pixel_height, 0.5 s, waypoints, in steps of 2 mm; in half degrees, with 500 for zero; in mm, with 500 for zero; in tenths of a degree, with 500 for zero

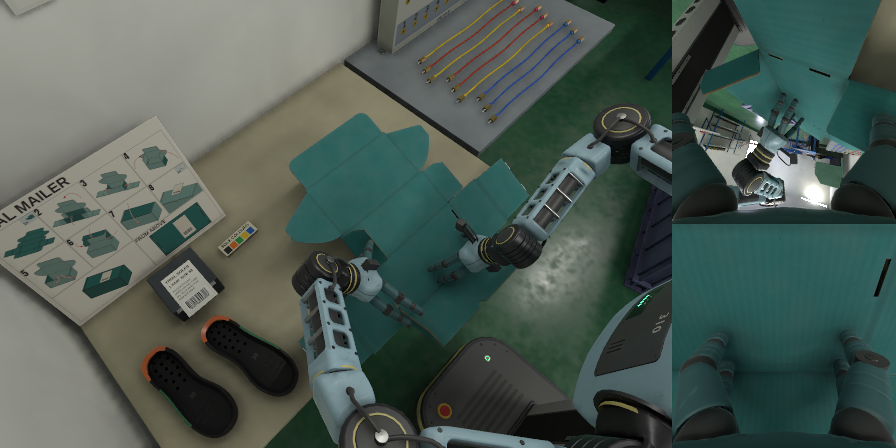R 287 912 399, -29 91 30, 72 0 70, 112, tips 19 -66 131, 19 66 131, -19 66 131, -19 -67 131. L 112 807 296, 69 70 21, -46 19 87, 112, tips 19 91 116, 19 -94 113, -19 -94 113, -19 95 112. Base. Camera 1722, -1 88 48, 100 1 0

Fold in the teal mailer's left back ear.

R452256403500500500489t500502501i500496502m500500500r500502500 L394274449500500500500t500504496i500500500m500500500r500498501 B500500500
